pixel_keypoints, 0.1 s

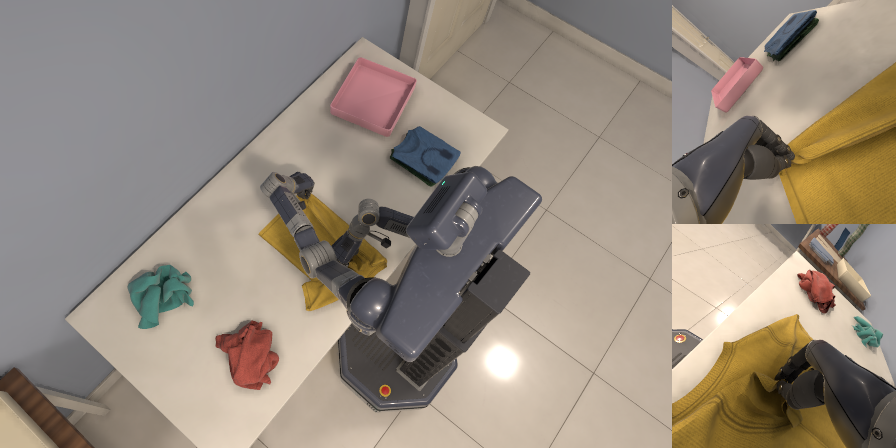R 39 128 1818, 1 37 93, -68 68 -27, 0, tips 14 45 122, 21 54 126, 4 54 125, -13 47 122, -28 49 109. L -113 -101 1925, -3 40 91, -72 63 -30, 0, tips 12 -45 124, 22 -51 126, 1 -52 126, -12 -47 122, -28 -49 110. Base. Camera 1747, 2 -41 -91

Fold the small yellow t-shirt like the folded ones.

R512536503513550503509556502t506526486i499479491m501490494r500500500l500500500 L467434501t507465481i496521490m503512493l500500500 B500500500
